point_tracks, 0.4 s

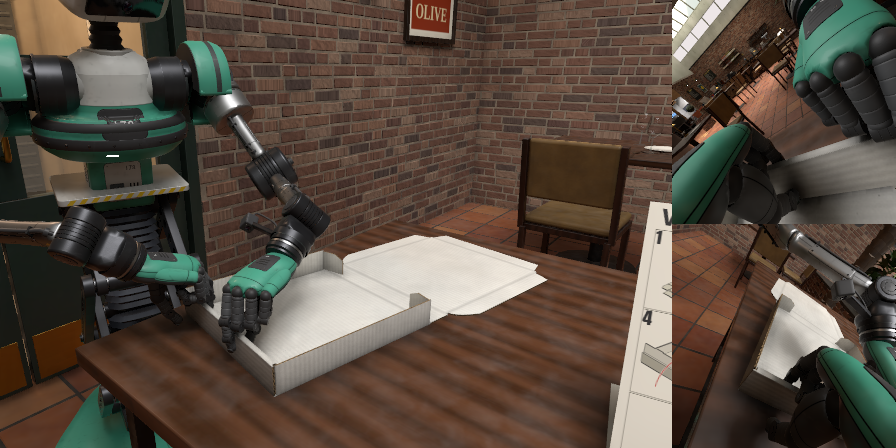R -239 143 788, 15 87 47, 82 -37 44, 22, tips 15 24 124, 15 78 125, 6 44 74, -10 40 66, -21 39 58. L -141 171 701, -15 99 2, 48 6 87, 9, tips 14 -29 123, 15 -62 125, 7 -45 63, -10 -43 56, -22 -42 51. Base. Camera 1182, 0 -95 -30
0: (166.9, 247.8, 0.732)
1: (177.2, 315.4, 0.779)
2: (201.6, 303.9, 0.798)
3: (0.015, 0.024, 0.124)
4: (0.015, 0.078, 0.125)
5: (0.006, 0.044, 0.074)
6: (-0.010, 0.040, 0.066)
7: (-0.021, 0.039, 0.058)
10: (250.6, 259.2, 0.699)
11: (245.2, 338.6, 0.714)
12: (232.0, 341.8, 0.688)
13: (0.014, -0.029, 0.123)
14: (0.015, -0.062, 0.125)
15: (0.007, -0.045, 0.063)
16: (-0.010, -0.043, 0.056)
17: (-0.022, -0.042, 0.051)
base: (0.000, 0.000, 0.000)

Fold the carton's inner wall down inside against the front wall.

0: (166.8, 248.1, 0.732)
1: (177.6, 315.5, 0.779)
2: (201.1, 304.3, 0.797)
3: (0.015, 0.023, 0.124)
4: (0.015, 0.074, 0.125)
5: (0.006, 0.044, 0.073)
6: (-0.010, 0.041, 0.065)
7: (-0.021, 0.039, 0.060)
10: (250.6, 260.3, 0.699)
11: (242.7, 340.2, 0.710)
12: (233.8, 342.3, 0.692)
13: (0.021, -0.055, 0.113)
14: (0.020, -0.036, 0.113)
16: (-0.010, -0.044, 0.055)
